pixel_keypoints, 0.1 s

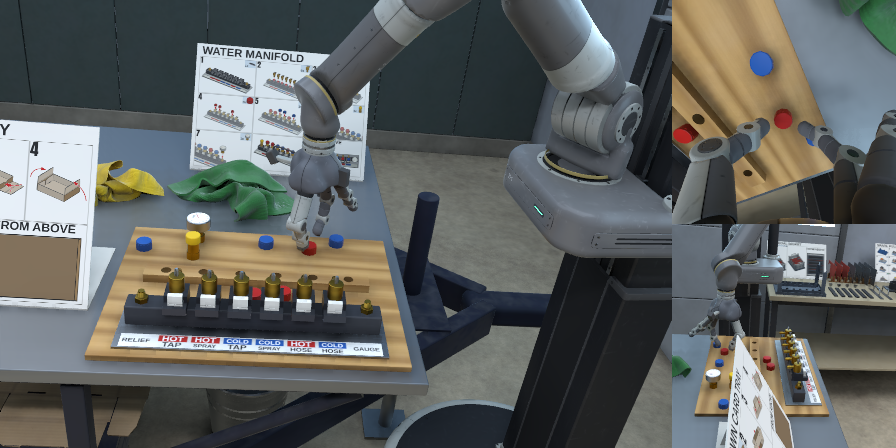R -48 16 1278, -9 86 51, 45 -42 79, 38, tips 0 -32 176, 30 124 157, 0 29 178, -30 124 157. Camera 707, 10 -86 -49

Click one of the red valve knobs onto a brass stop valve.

R479440506467530508480513504t500505500i500500500m500497501r500499500
